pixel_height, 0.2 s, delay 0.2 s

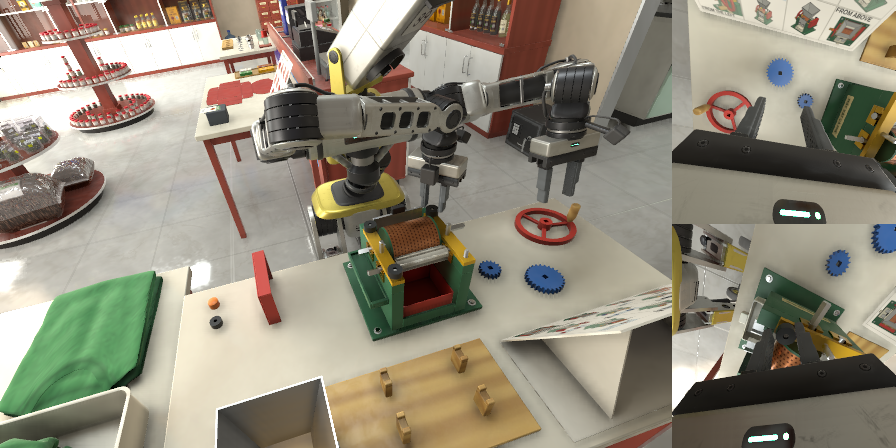R 173 462 610, 1 100 0, 80 0 -60, 30. L 410 428 565, 5 98 -20, -97 0 -25, 50. Base. Camera 661, -7 63 77, 99 11 0

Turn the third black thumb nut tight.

R432207199500500501499 L554192233 B500500500
